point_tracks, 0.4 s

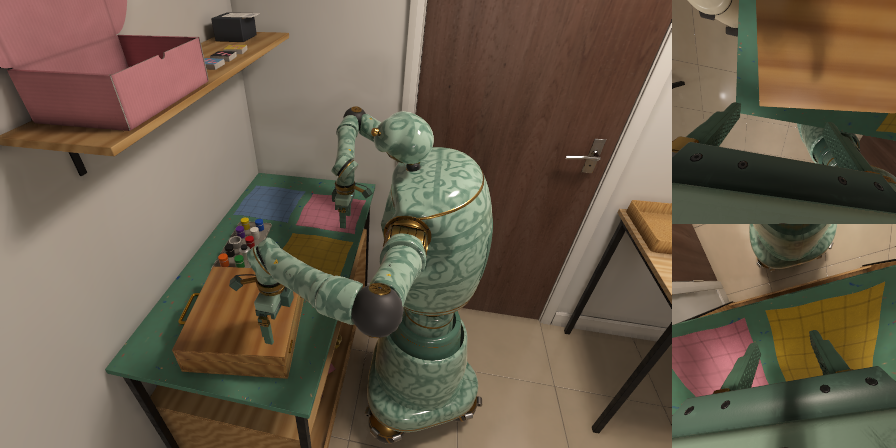R 35 -19 1411, 2 80 60, -25 59 -77, 66. L -146 243 981, 2 80 60, 25 -59 77, 110. Base. Camera 1750, -2 -80 -60
0: (344.2, 189.7, 1.339)
1: (347.2, 211.0, 1.444)
2: (341.7, 224.8, 1.378)
10: (271.3, 285.7, 0.909)
11: (286.1, 300.0, 1.031)
12: (267.1, 340.1, 0.931)
base: (0.000, 0.000, 0.000)

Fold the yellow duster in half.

0: (346.2, 190.8, 1.348)
1: (349.1, 211.8, 1.454)
2: (343.8, 225.6, 1.387)
10: (271.2, 285.9, 0.909)
11: (286.0, 300.2, 1.031)
12: (267.0, 340.3, 0.931)
